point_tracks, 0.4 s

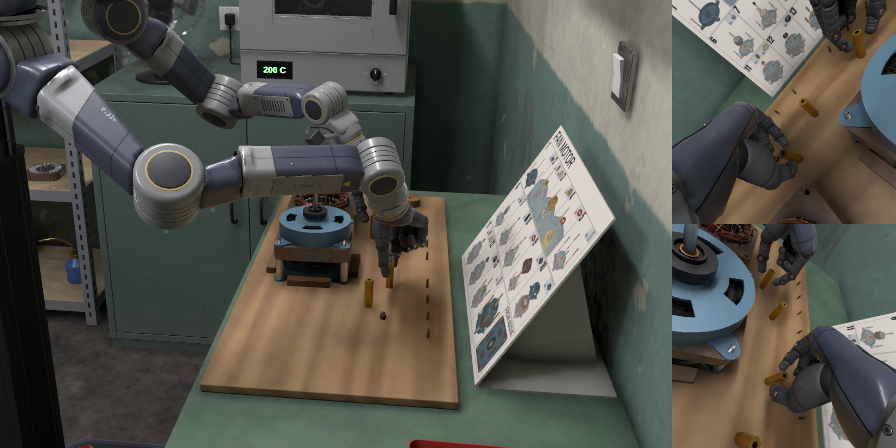R 91 67 1343, -2 92 39, 41 -35 84, 11, tips 15 28 125, 15 66 125, 6 43 74, -10 40 66, -21 39 60. L 73 -11 1528, -1 92 39, -91 -17 37, 11, tips 15 -29 124, 15 -66 125, 7 -43 74, -10 -40 66, -21 -39 60. Base. Camera 643, 2 -92 -39
0: (392.3, 196.2, 1.297)
1: (385.7, 266.9, 1.330)
2: (392.3, 259.6, 1.356)
3: (0.015, 0.028, 0.125)
4: (0.015, 0.066, 0.125)
5: (0.006, 0.043, 0.074)
6: (-0.010, 0.040, 0.066)
7: (-0.021, 0.039, 0.060)
10: (375.5, 157.2, 1.481)
11: (366.0, 215.8, 1.534)
12: (380.9, 218.5, 1.523)
13: (0.015, -0.029, 0.124)
14: (0.015, -0.066, 0.125)
15: (0.007, -0.043, 0.074)
16: (-0.010, -0.040, 0.066)
17: (-0.021, -0.039, 0.060)
base: (0.000, 0.000, 0.000)

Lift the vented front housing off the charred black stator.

0: (393.2, 181.7, 1.287)
1: (386.6, 253.3, 1.320)
2: (393.3, 246.1, 1.347)
3: (0.016, 0.028, 0.125)
4: (0.015, 0.065, 0.125)
5: (0.006, 0.044, 0.074)
6: (-0.010, 0.040, 0.065)
7: (-0.021, 0.039, 0.059)
10: (376.1, 146.6, 1.473)
11: (366.4, 205.9, 1.526)
12: (381.4, 208.6, 1.515)
13: (0.015, -0.030, 0.124)
14: (0.015, -0.065, 0.125)
15: (0.006, -0.043, 0.074)
